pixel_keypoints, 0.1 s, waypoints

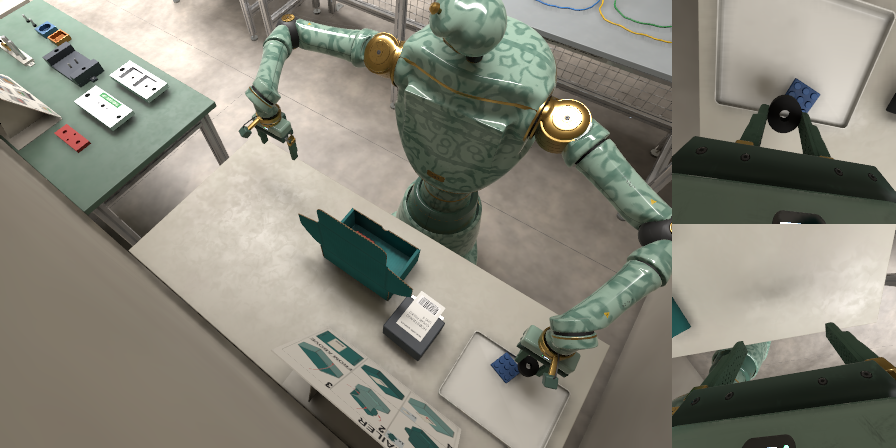R -174 -235 1226, 8 49 87, -81 -48 34, 110. L 466 337 961, -2 60 80, -78 -51 36, 42. Base. Camera 1919, -8 -49 -87

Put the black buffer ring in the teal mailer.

R434343500 L682638517653657514673678519 B500499500
